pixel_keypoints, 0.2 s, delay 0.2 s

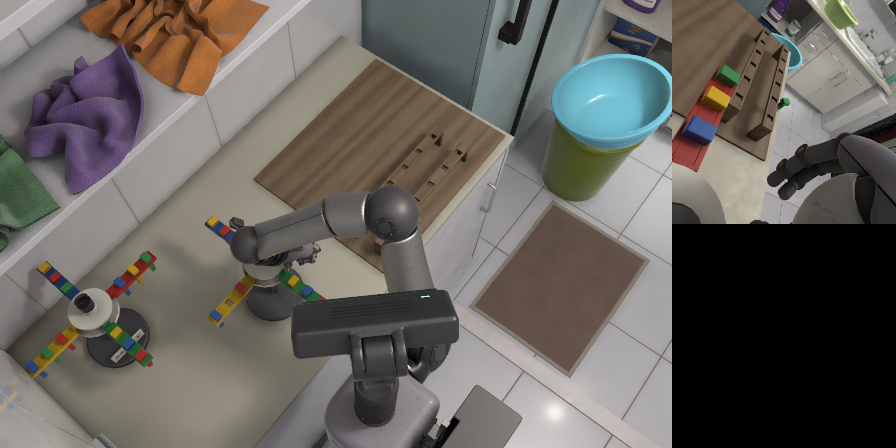R -80 75 1428, 0 48 88, 89 -40 22, 28, tips 13 19 104, 20 59 105, 5 59 105, -8 34 55. Base. Camera 2282, -4 -47 -88

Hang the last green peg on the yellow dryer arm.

R524476556512518554530514550t500500500i500499500m500500500r500500500
